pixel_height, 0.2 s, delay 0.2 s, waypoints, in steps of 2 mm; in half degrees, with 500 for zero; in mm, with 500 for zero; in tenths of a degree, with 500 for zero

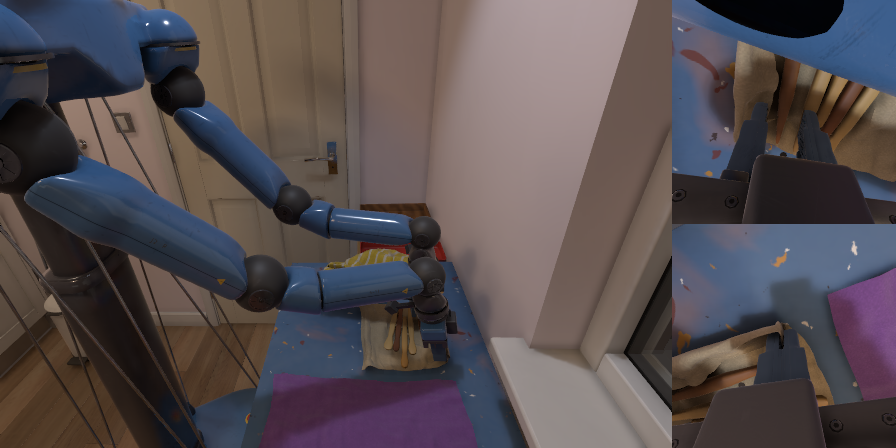R 203 651 551, 21 98 -1, -23 3 -97, 2. L 188 634 675, 4 100 -4, -100 4 5, 29. Base. Camera 1504, -2 48 87, 100 5 0

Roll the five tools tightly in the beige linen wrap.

R439353426500500500501 L421313431494500503497 B500500500
